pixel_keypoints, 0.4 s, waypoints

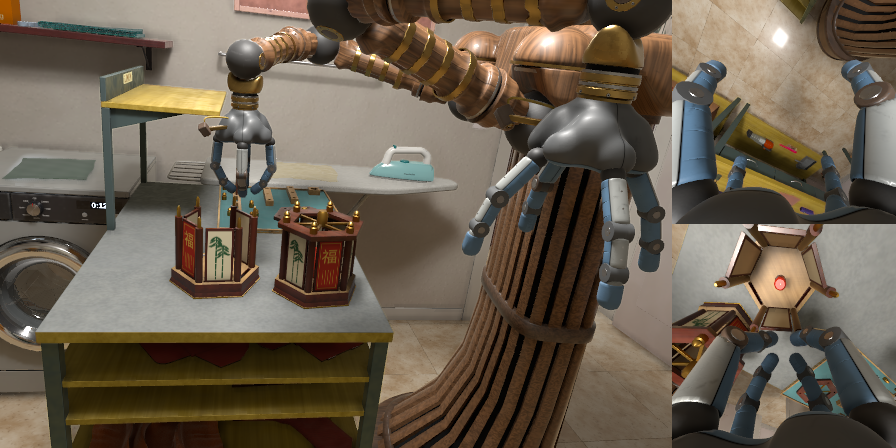R -215 -88 1181, -8 93 37, -9 -37 92, 31, tips 0 -26 179, 25 0 179, 0 25 179, -25 0 179. L 273 33 614, -11 94 33, -2 -34 94, 195, tips 0 110 179, 110 0 179, 0 -110 179, -110 0 179. Base. Camera 544, 10 -94 -33

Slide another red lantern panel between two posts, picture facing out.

R413344581413420579406410575t500499499i500500500m500500500r500500500 L750392501 B500500500
